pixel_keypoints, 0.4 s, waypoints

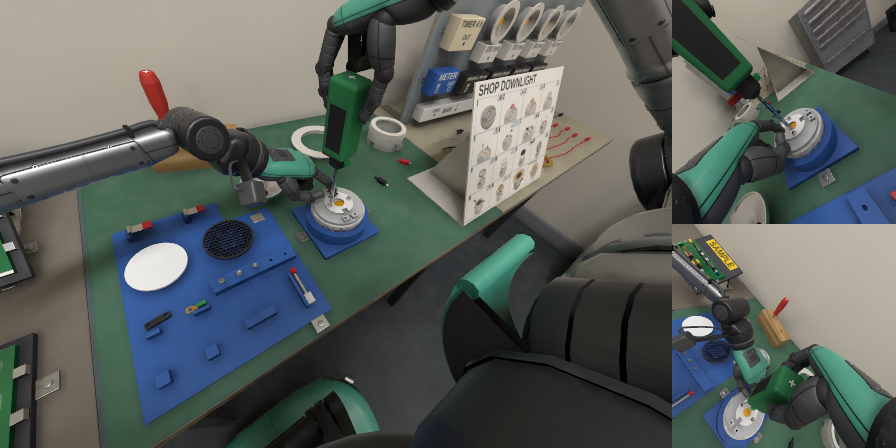R 15 -162 321, -16 64 75, -80 -53 28, 37, tips 18 18 125, 23 70 126, 6 70 126, -10 43 56, -22 42 51. L -65 -41 471, 2 54 84, -83 48 -29, 0, tips 33 -78 95, 29 -110 121, 5 -40 64, -10 -37 59, -22 -38 55. Base. Head -35 39. Camera 1185, 14 -63 -77

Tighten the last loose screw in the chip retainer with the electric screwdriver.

R541118460527311477501294466t499518497i499491498m499493497r500500500l500500501 L456400512461474507469467508t499499500i499506503m500500500r500500500l501500501 B500500500
